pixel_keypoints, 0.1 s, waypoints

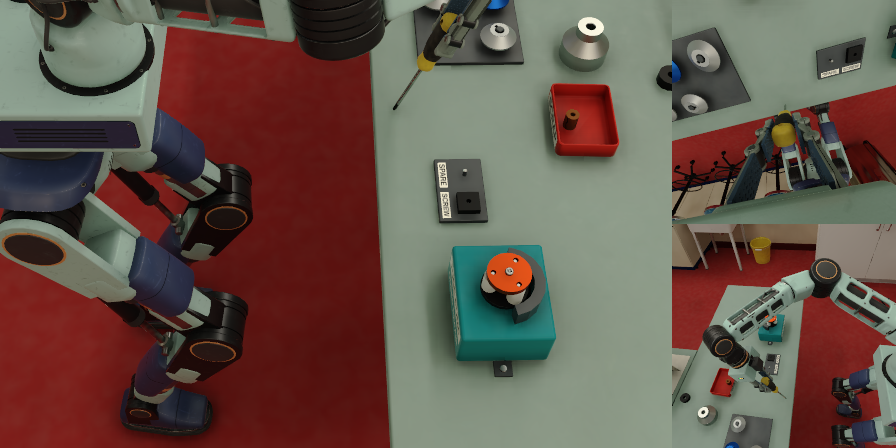R 157 -268 1324, -34 52 78, 3 84 -54, 31. Base. Camera 1891, 1 -54 -84

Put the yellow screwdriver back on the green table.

R671160529645235529648268534 B500500500
